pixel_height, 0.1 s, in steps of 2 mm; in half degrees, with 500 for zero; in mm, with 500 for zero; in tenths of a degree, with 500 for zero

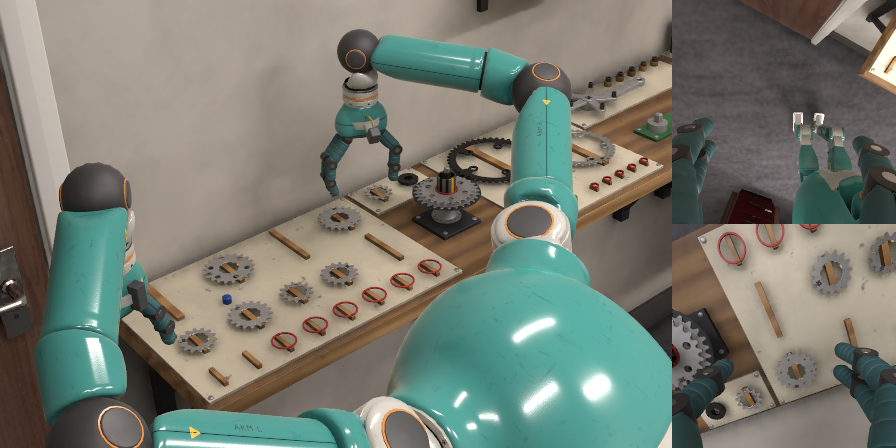R 1 942 1633, -1 100 -3, -95 -2 -33, 95, tips 0 -57 146, 12 55 147, -12 55 147. L -280 808 980, 0 100 0, 50 0 87, 126, tips 0 75 145, 12 -74 147, -12 -74 147. Base. Camera 1913, -3 53 85, 100 5 0

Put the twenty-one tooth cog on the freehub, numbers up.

R332191479500489501501t500500500i500500500m500500500 L128368553 B500500500
